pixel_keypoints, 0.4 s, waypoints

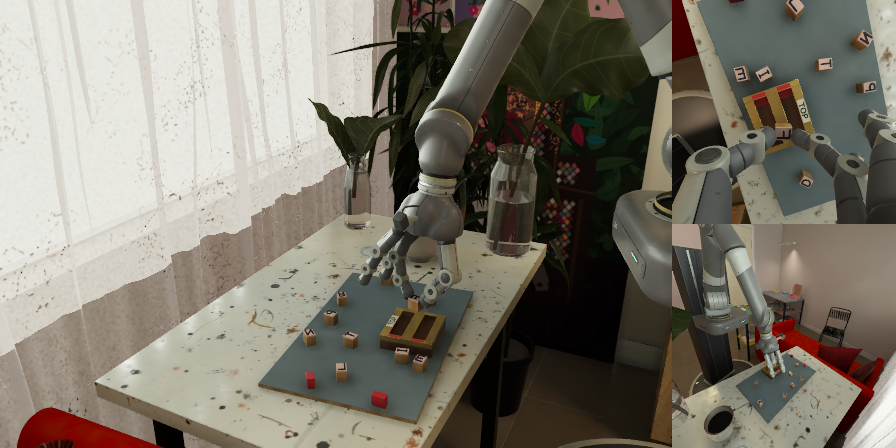R 140 114 1102, -13 95 28, -72 -28 63, 17, tips 0 -22 176, 30 95 176, 0 19 178, -30 94 176. Camera 615, -2 -93 -37

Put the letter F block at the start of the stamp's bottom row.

R601510520599612521587608507t500506498i500500500m500491497r500500500
